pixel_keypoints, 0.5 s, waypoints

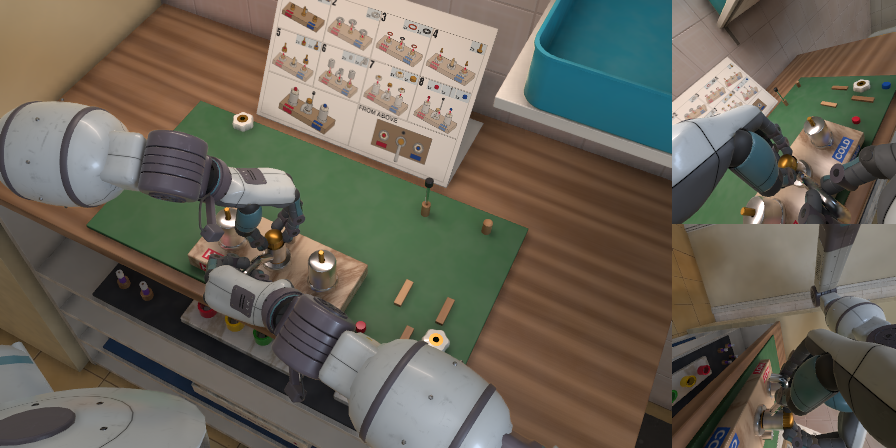R -136 79 1107, 4 -23 97, -96 -27 -2, 7, tips 22 45 153, 29 76 156, 6 69 151. L -102 16 1151, 2 58 81, -84 45 -30, 19, tips 24 -37 153, 33 -78 155, 7 -74 154. Base. Camera 1043, -1 -60 -80

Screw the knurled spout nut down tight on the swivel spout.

R417617495426581496413578495t502521491i501480492m500497499 L429445500430519501442509497t493467488i498519494m500513494 B500500500
